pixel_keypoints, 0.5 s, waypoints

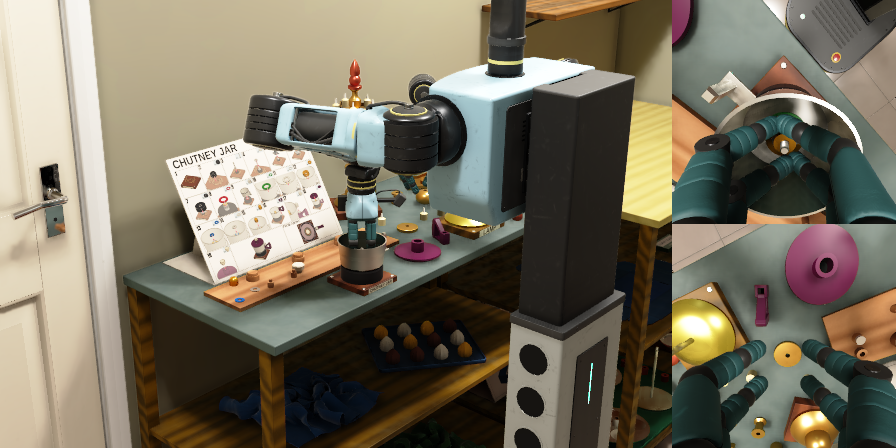R 196 -91 2321, 1 93 36, -91 15 -38, 30, tips 18 -23 131, 19 23 131, -19 23 131, -19 -23 131. L 54 56 2105, 1 93 36, 2 36 -93, 0, tips 21 0 127, 19 -10 130, -19 2 126, -19 11 132. Base. Camera 887, -1 -93 -36

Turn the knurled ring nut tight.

R584365500591438500575442501i500500500m500500500r500501500 L523455500524538499523533499t499512503i500498500m500487504r500500498 B500500500
